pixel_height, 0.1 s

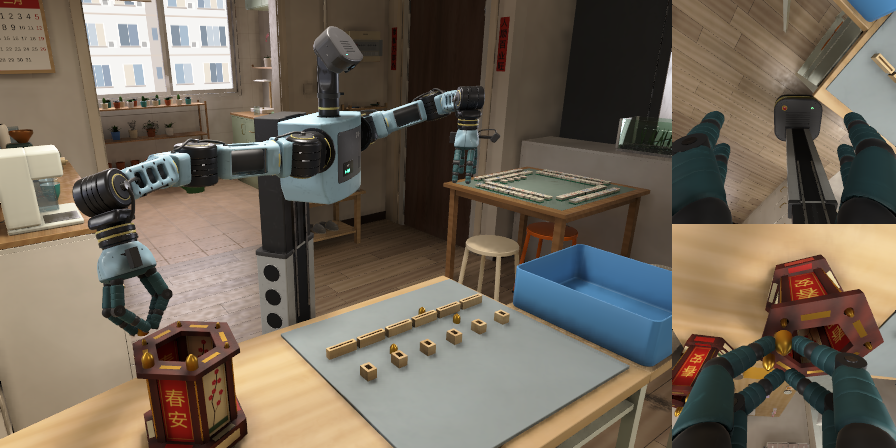R -315 401 706, 27 92 -27, 71 -1 70, 13, tips 19 -14 131, 19 14 131, -19 8 129, -19 -6 128. L 378 329 1441, 0 100 0, -37 0 -93, 112, tips 19 66 131, 19 -66 131, -19 -66 131, -19 66 131. Base. Camera 620, 0 32 95, 100 1 0

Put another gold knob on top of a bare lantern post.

R144323219500501501487t500506498i500491496m500498499r500502499 L464173291500500500500 B500500500
